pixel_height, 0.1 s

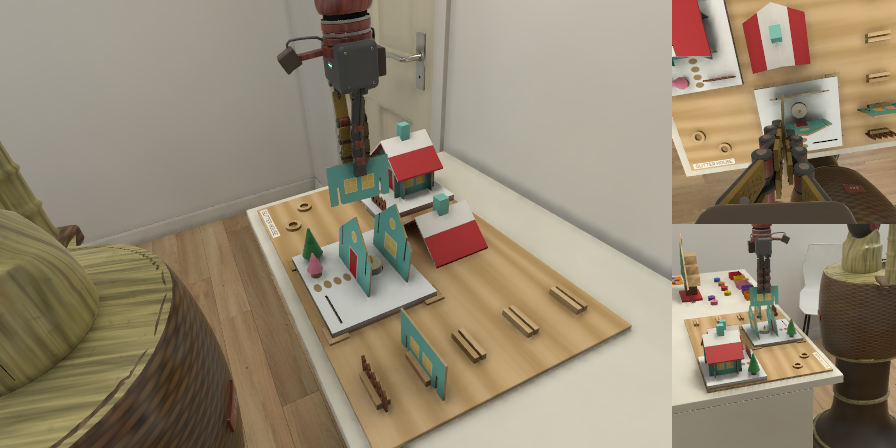R 5 269 550, 0 100 0, 27 0 -96, 2. Camera 475, -6 57 82, 99 11 0

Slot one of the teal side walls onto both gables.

R354174180501488501498
